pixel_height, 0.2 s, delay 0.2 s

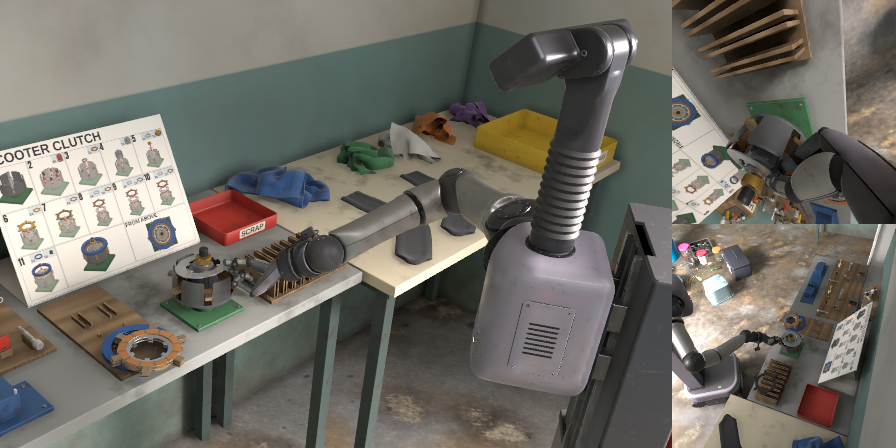R -130 812 1322, -96 -13 25, -17 98 -13, 0, tips 13 32 104, 14 42 105, 6 38 53, -8 36 47. Base. Camera 919, 5 47 88, 100 -10 0

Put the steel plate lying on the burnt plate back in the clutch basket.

R226270098500500500500t502513495i501494497m500500500r500500500 B500500500
